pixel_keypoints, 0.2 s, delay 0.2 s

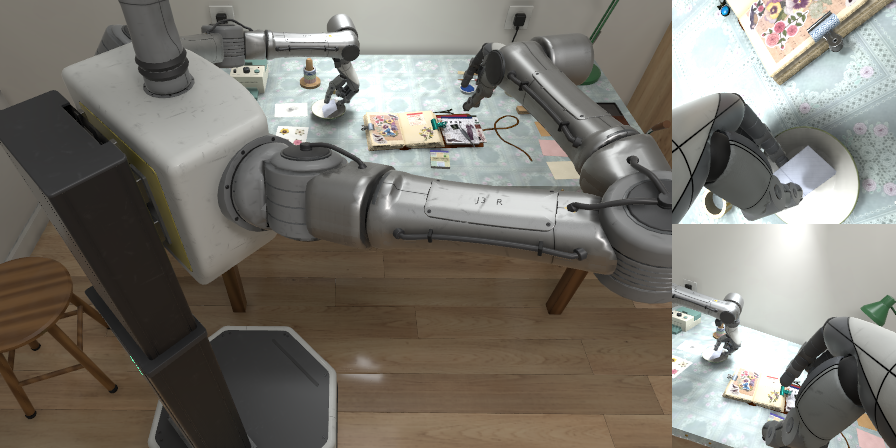R 252 -253 927, -33 41 85, 9 -88 46, 25, tips 14 23 135, 16 79 136, 7 47 80, -11 43 71. L -12 -384 1518, -58 53 62, -81 -28 -51, 5, tips 16 -35 134, 17 -66 135, 7 -46 80, -11 -43 71. Camera 1666, 0 -67 -75

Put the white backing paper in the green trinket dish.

R668235500630314502629292499t500500500i500500500m500499500r500500500 L522274498497313500501316497t500500500i500500500m500500500r500500500
